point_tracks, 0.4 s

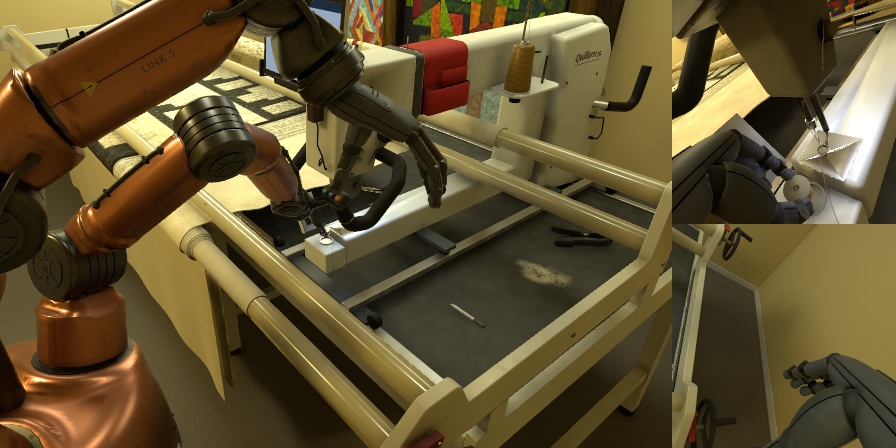R 51 -38 527, 1 85 52, 99 6 -12, 81, tips 13 -10 103, 18 89 104, 3 90 105, -11 90 102. L -30 11 1193, 39 72 57, 16 56 -81, 11, tips 13 -22 104, 13 -54 105, 6 -37 55, -8 -35 50. Camera 800, -1 -85 -52
0: (389.2, 69.7, 0.465)
1: (335.8, 184.0, 0.533)
2: (433.0, 189.1, 0.521)
3: (0.013, -0.010, 0.103)
4: (0.018, 0.089, 0.104)
5: (0.003, 0.090, 0.105)
6: (-0.011, 0.090, 0.102)
10: (300.1, 188.9, 1.124)
11: (323.0, 231.5, 1.180)
12: (321.1, 223.9, 1.205)
13: (0.013, -0.022, 0.104)
14: (0.013, -0.054, 0.105)
15: (0.006, -0.037, 0.055)
16: (-0.008, -0.035, 0.050)

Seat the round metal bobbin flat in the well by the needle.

0: (388.9, 69.6, 0.464)
1: (335.5, 183.9, 0.533)
2: (432.7, 189.1, 0.521)
10: (303.6, 195.2, 1.141)
11: (324.9, 235.8, 1.202)
12: (323.7, 230.9, 1.218)
13: (0.013, -0.026, 0.103)
14: (0.013, -0.050, 0.104)
